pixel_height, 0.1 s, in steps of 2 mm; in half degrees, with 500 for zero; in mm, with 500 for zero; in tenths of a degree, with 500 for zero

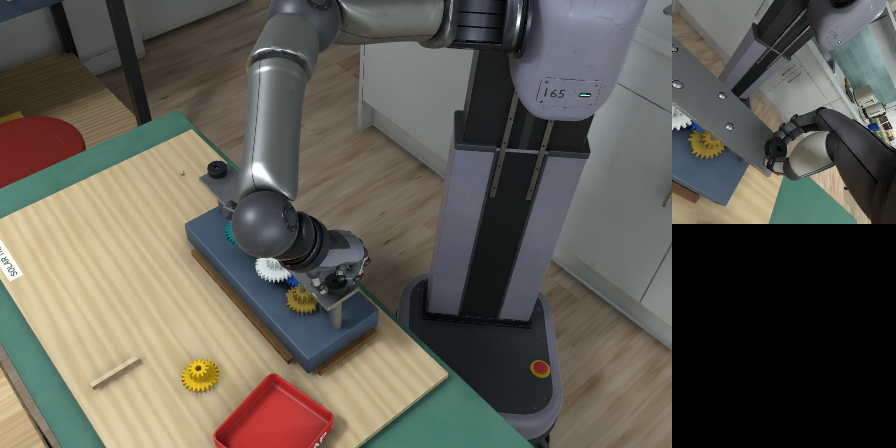R 3 718 559, 0 100 -1, 83 0 56, 23, tips 13 22 104, 20 58 105, 5 58 106, -8 35 47. Base. Camera 1730, 0 74 68, 100 -1 0

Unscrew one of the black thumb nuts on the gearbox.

R335281506501461501485t500511497i500494498m500493498r500500500 B500500500
